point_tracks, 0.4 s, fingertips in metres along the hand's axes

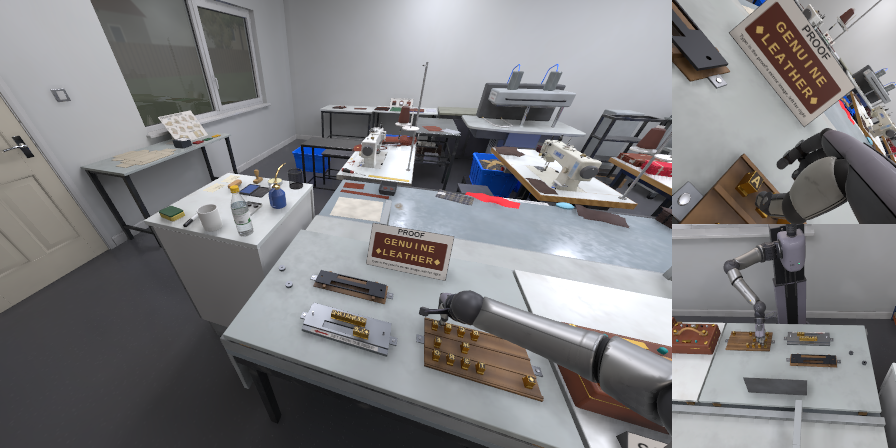R 304 270 685, 0 82 57, 31 -54 78, 19, tips 13 18 105, 13 62 106, 5 37 62, -8 34 55. Base. Camera 671, 0 -82 -57
0: (451.3, 288.3, 0.618)
1: (440.1, 321.8, 0.670)
2: (439.5, 310.4, 0.701)
3 thumb: (0.013, 0.018, 0.105)
4 index: (0.013, 0.062, 0.106)
5 middle: (0.005, 0.037, 0.062)
6 ring: (-0.008, 0.034, 0.055)
base: (0.000, 0.000, 0.000)

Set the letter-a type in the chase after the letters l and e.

0: (447.8, 291.9, 0.627)
1: (437.0, 323.6, 0.682)
2: (436.6, 314.3, 0.707)
3 thumb: (0.013, 0.023, 0.105)
4 index: (0.013, 0.056, 0.106)
